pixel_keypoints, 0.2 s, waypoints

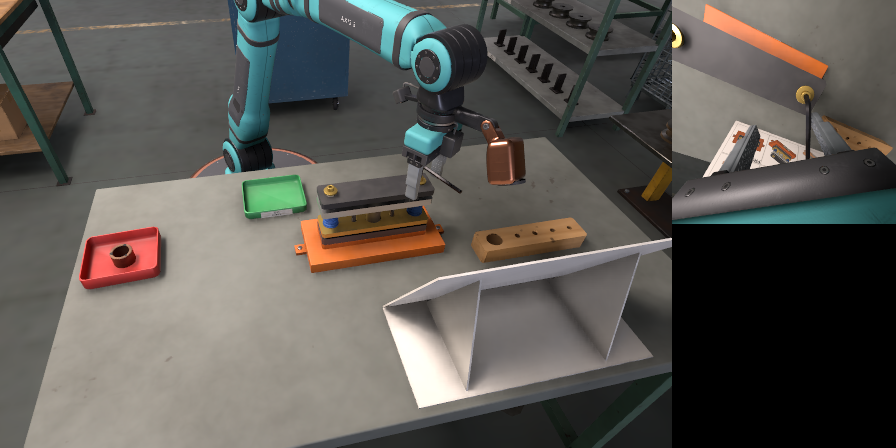R 160 -77 788, -2 72 69, 65 -51 56, 71. Camera 668, 1 -73 -69

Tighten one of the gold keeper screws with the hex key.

R559336518534436526570413505
